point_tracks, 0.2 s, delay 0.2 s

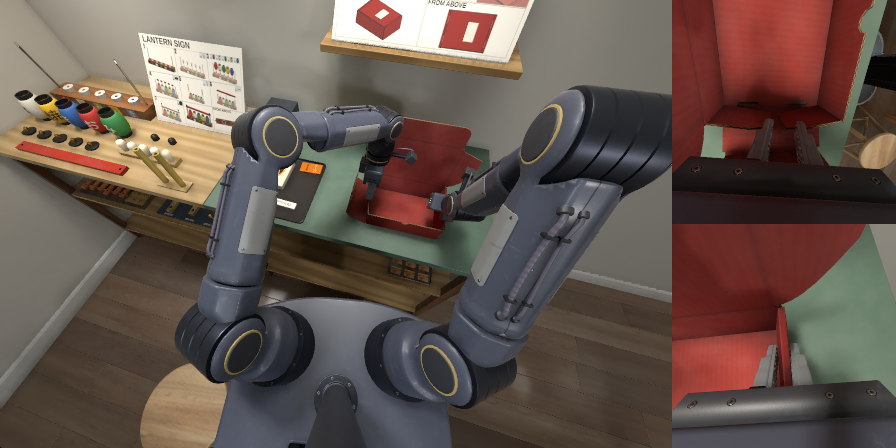R 336 -62 764, 16 -10 98, 96 25 -13, 15. L 109 -100 749, -4 63 77, -29 73 -62, 26. Base. Head 5 60. Camera 673, 0 -50 -87
0: (451.8, 204.4, 0.646)
1: (434.4, 202.3, 0.766)
2: (445.5, 204.9, 0.761)
10: (376.4, 159.1, 0.656)
11: (368.1, 196.1, 0.734)
12: (371.0, 186.5, 0.763)
base: (0.000, 0.000, 0.000)
head: (0.086, 1.046)

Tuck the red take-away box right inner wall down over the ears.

0: (449.0, 208.1, 0.662)
1: (433.8, 205.0, 0.781)
2: (442.9, 207.2, 0.777)
10: (376.1, 160.3, 0.660)
11: (367.9, 197.0, 0.739)
12: (370.8, 187.5, 0.767)
